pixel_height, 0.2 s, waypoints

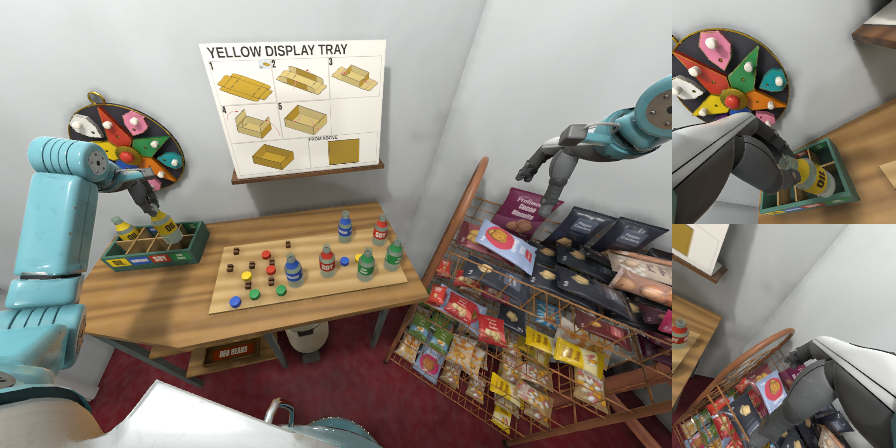R 382 257 354, 0 100 0, 26 0 96, 96, tips 15 -12 123, 21 106 124, 4 106 125. L -478 376 448, -1 100 3, 46 3 -89, 15, tips 15 -29 125, 21 -60 125, 4 -58 125. Base. Camera 595, 0 70 72, 100 0 0

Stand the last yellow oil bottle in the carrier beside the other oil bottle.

R533191338 L128206223500493500485t502485496i499510496m500504498 B500500500
